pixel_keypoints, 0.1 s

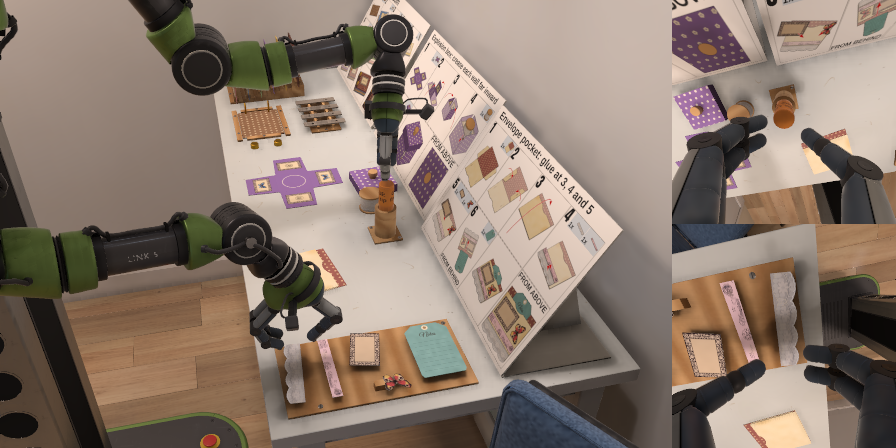R -64 185 1076, 0 80 61, -99 7 -9, 36, tips 0 -27 130, 12 27 131, -12 27 131. L 97 -114 1313, 2 81 58, -11 58 -81, 37, tips 0 27 146, 12 -26 147, -12 -26 147. Base. Camera 1609, -3 -82 -57

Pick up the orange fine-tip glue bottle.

R451616493471699489440704490t500504499i500496499m500497499 L550328501548422503549402499t500500500i500500500m500500500 B500500500
